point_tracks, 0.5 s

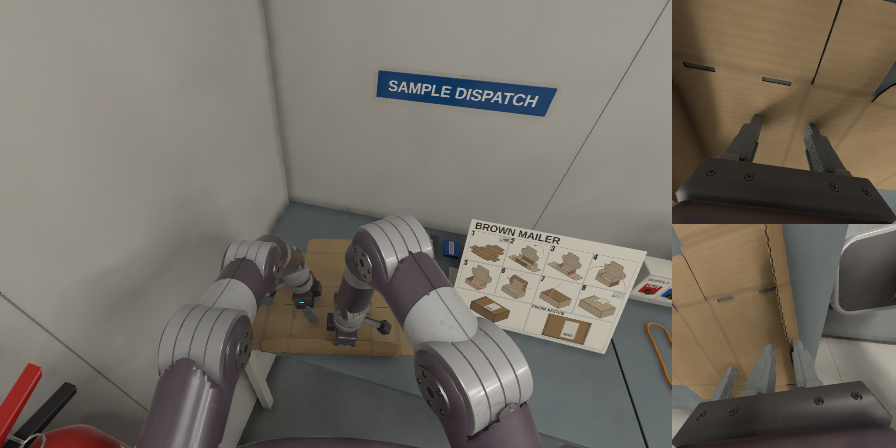R 17 295 849, -7 60 80, -5 79 -61, 26. L -65 253 976, 24 70 67, 4 -69 72, 60. Base. Camera 877, 0 -72 -69
0: (346.1, 318.5, 0.754)
1: (341.9, 326.6, 0.863)
2: (341.2, 344.4, 0.835)
10: (301.2, 284.0, 0.896)
11: (314.7, 295.7, 1.004)
12: (312.3, 319.1, 0.947)
base: (0.000, 0.000, 0.000)

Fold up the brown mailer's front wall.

0: (345.3, 307.1, 0.807)
1: (342.4, 317.7, 0.914)
2: (341.7, 333.8, 0.885)
10: (301.4, 287.4, 0.903)
11: (315.0, 298.9, 1.011)
12: (312.4, 322.3, 0.953)
